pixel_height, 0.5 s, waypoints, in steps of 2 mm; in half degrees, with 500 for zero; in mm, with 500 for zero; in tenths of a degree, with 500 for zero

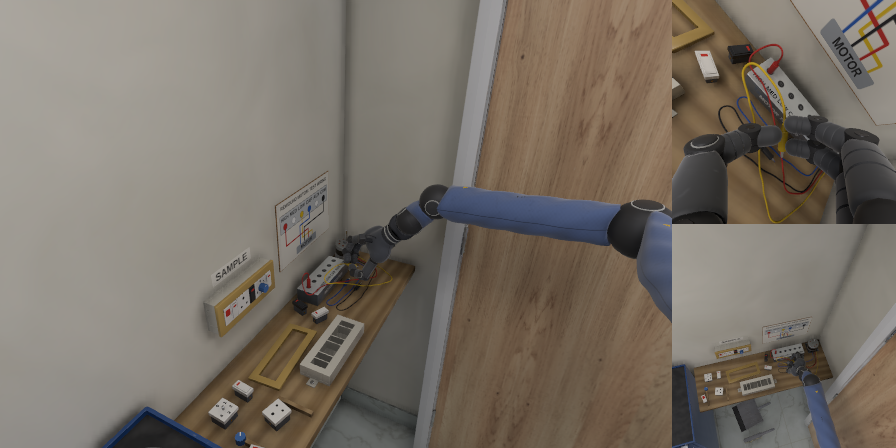R 46 699 1058, -60 74 30, -15 -48 87, 3, tips 0 -14 159, 15 10 160, -15 13 161. Base. Camera 1663, 0 47 88, 100 -1 0

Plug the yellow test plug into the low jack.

R330258486486529562497t500519486i500486491m500482490 B500500500
